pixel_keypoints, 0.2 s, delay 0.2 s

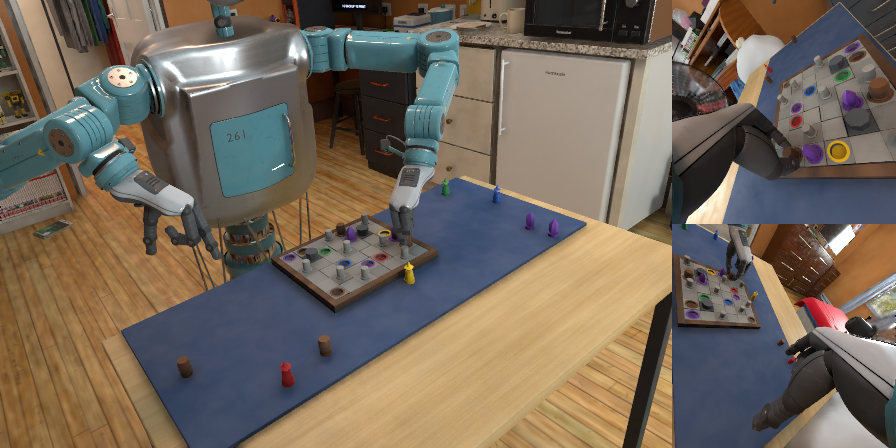R -237 41 805, 11 87 47, 95 5 -30, 69, tips 15 -11 123, 16 104 124, 6 43 77. L 136 24 1015, 11 88 47, 40 -47 79, 6, tips 15 -31 124, 16 -60 125, 7 -44 65. Base. Camera 1341, -11 -87 -48

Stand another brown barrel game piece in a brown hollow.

R329435499330537496370542502t500516501i498492501m500500498 L565433500570513498566521502m500500500
